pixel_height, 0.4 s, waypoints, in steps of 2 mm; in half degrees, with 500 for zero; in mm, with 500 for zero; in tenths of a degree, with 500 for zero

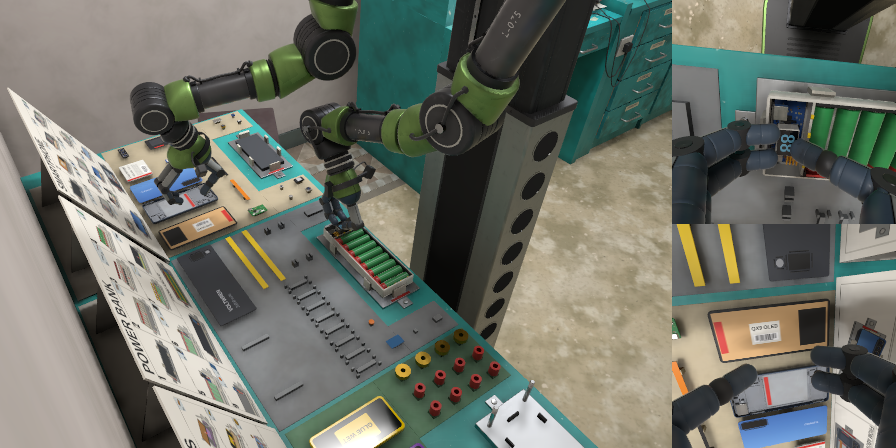R -302 778 945, -12 99 -8, -82 -14 -56, 42, tips 0 -30 130, 12 29 131, -12 29 131. L 26 831 919, 1 100 0, 56 0 -83, 8, tips 0 14 129, 12 -12 131, -12 -12 131. Base. Camera 1670, 1 67 74, 100 -2 0

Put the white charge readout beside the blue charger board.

R190197446500500500501t500500500i500500500m500499500 L341225419500500500510t500505501i500493500m500493500 B500500500
